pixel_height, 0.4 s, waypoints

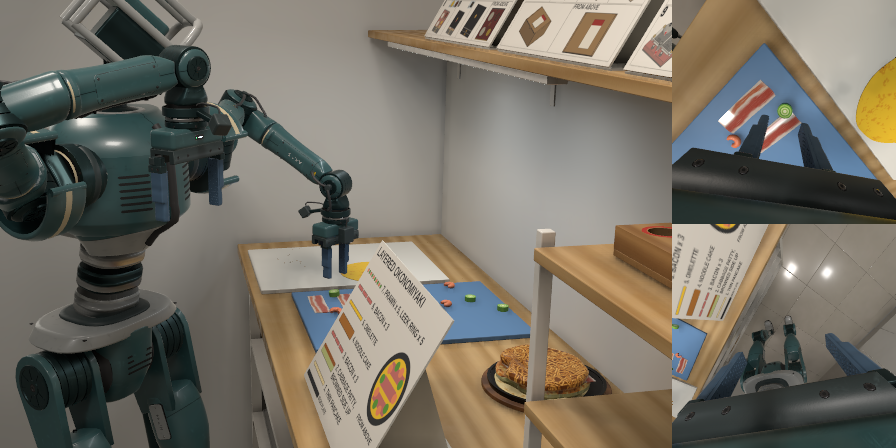R -222 314 1302, 0 100 0, -54 0 -84, 110. L 0 635 1975, 0 100 1, 69 0 72, 42. Base. Camera 711, 0 25 97, 100 0 0

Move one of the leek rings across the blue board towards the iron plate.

L334274066 B500500500
